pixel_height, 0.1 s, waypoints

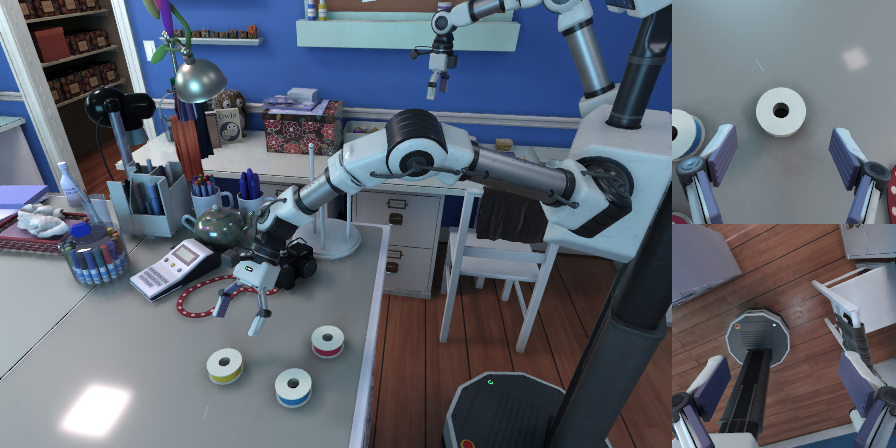R 325 362 1370, 0 100 0, 53 0 85, 96. L -200 596 593, -37 73 -57, -83 3 56, 84. Camera 684, 0 53 85, 100 1 0

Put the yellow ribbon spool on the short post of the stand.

R436095323 L231336068498496505500
